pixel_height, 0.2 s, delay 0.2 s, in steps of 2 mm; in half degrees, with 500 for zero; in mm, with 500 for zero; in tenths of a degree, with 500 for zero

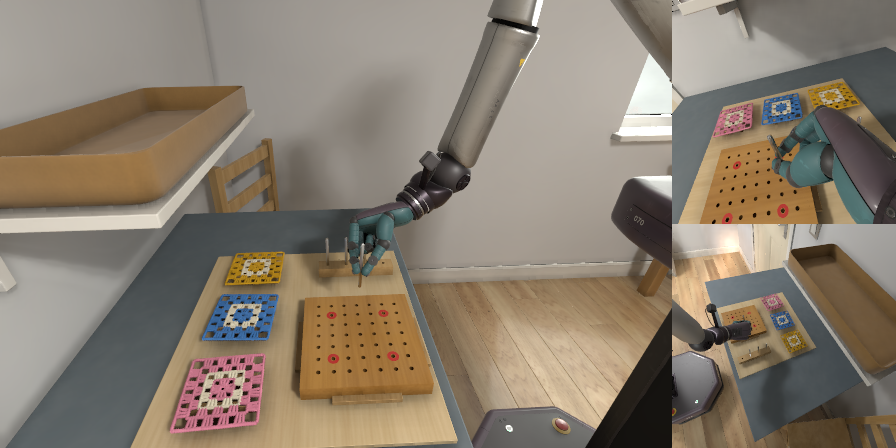R 38 345 467, -26 65 -71, -94 0 35, 0, tips 15 38 124, 17 53 126, 7 45 62, -10 43 55, -22 42 51. Base. Camera 1263, -1 49 87, 100 1 0

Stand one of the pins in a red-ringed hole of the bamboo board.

R336314452500476500500t502509497i501491497m500500500r500499500l501499501 B500500500
